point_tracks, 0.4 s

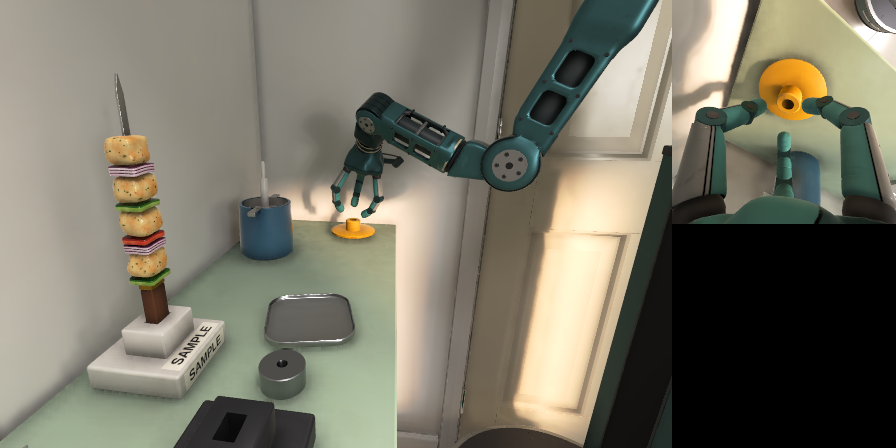R 43 -43 872, -20 88 43, -12 41 -90, 49, tips 0 -32 153, 29 17 153, -28 16 153. Camera 294, 0 -95 -30
0: (364.2, 158.1, 0.821)
1: (353.8, 200.3, 0.904)
2: (351.6, 210.7, 0.841)
3: (0.000, -0.032, 0.153)
4: (0.029, 0.017, 0.153)
5: (-0.028, 0.016, 0.153)

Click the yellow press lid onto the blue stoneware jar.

0: (363.9, 172.5, 0.831)
1: (353.3, 214.2, 0.906)
2: (351.6, 222.6, 0.860)
3: (0.000, -0.022, 0.153)
4: (0.021, 0.012, 0.153)
5: (-0.020, 0.012, 0.153)
